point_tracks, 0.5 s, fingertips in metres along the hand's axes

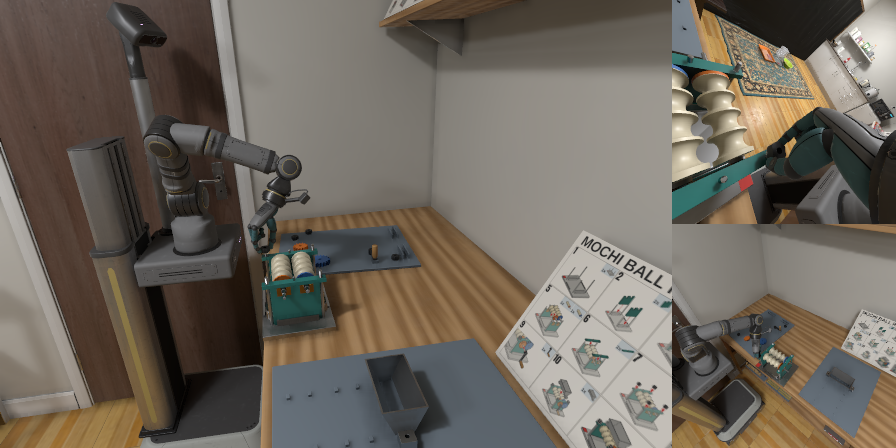R -186 61 1026, 5 93 37, -76 28 -59, 12, tips 13 22 104, 13 55 105, 5 38 52. Base. Camera 1391, -5 -93 -37
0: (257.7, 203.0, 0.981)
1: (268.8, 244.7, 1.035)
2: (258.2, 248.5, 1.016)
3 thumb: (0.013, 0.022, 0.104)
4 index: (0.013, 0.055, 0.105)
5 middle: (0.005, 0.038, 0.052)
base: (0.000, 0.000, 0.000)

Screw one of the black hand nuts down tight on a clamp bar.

0: (258.0, 205.9, 0.984)
1: (267.1, 248.1, 1.034)
2: (260.5, 250.5, 1.022)
3 thumb: (0.014, 0.035, 0.101)
4 index: (0.015, 0.043, 0.102)
